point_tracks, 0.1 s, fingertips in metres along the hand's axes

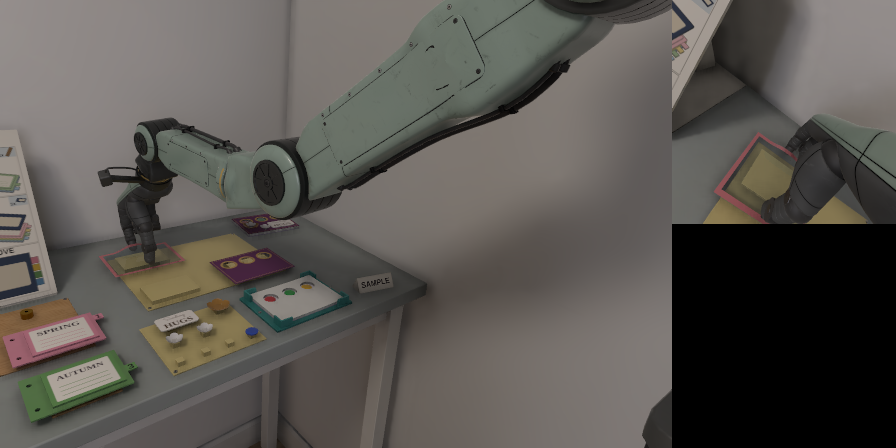R -401 51 970, 0 96 28, -65 -21 73, 53, tips 20 7 149, 20 106 150, 7 52 90, -13 49 80. Base. Camera 461, 8 -93 -37
0: (132.5, 190.6, 0.937)
1: (146.0, 252.4, 0.944)
2: (133.6, 243.7, 0.997)
3 thumb: (0.020, 0.007, 0.149)
4 index: (0.020, 0.106, 0.150)
5 middle: (0.007, 0.052, 0.090)
6 ring: (-0.013, 0.049, 0.080)
base: (0.000, 0.000, 0.000)

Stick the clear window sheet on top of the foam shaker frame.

0: (132.4, 188.2, 0.934)
1: (146.0, 250.1, 0.941)
2: (133.7, 241.6, 0.994)
3 thumb: (0.020, 0.008, 0.149)
4 index: (0.020, 0.104, 0.151)
5 middle: (0.008, 0.053, 0.090)
